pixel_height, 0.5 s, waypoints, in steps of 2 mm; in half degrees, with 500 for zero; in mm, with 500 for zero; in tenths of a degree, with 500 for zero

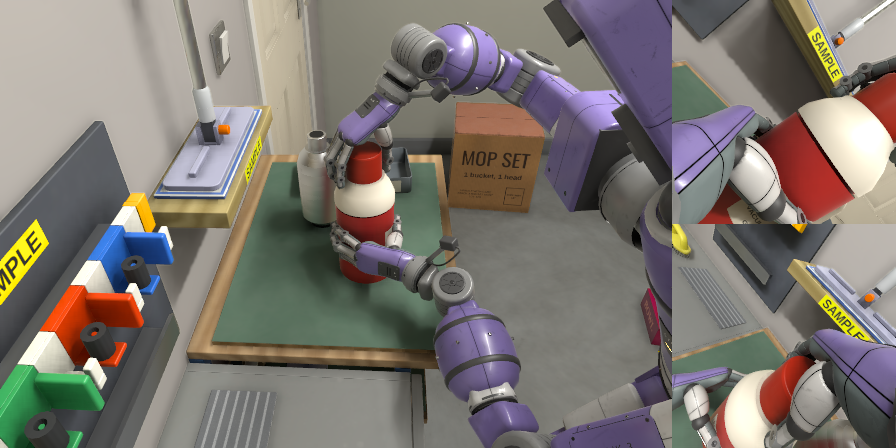R 24 510 775, 0 100 1, -94 1 -35, 75, tips 9 4 125, 22 95 125, 3 94 125, -16 83 123. L 26 623 774, -16 0 99, 99 0 16, 96, tips 15 11 123, 21 -108 123, 4 -108 125, -12 -107 122. Base. Camera 1575, -3 63 78, 100 5 0

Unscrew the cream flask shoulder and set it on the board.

R363162544500547500499t501502501i500501500m500501500r500502500 L366223476500500500493t493465501i499526505m501519502r501514503 B500500500
